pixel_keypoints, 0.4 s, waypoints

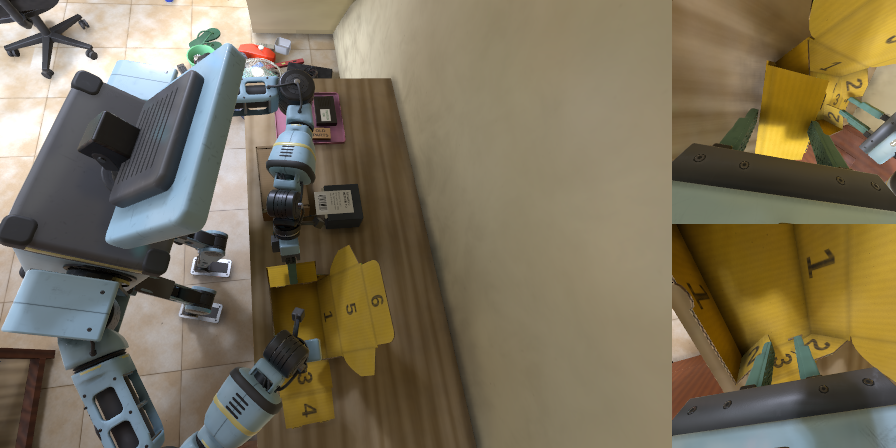R -81 332 891, 9 34 94, 98 -17 -3, 28. L -121 128 957, 2 85 53, 18 52 -84, 70. Base. Camera 1022, 12 -37 -92

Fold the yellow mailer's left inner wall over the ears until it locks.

R458693510460693509475690509 L451516502457583507455556499 B500500500
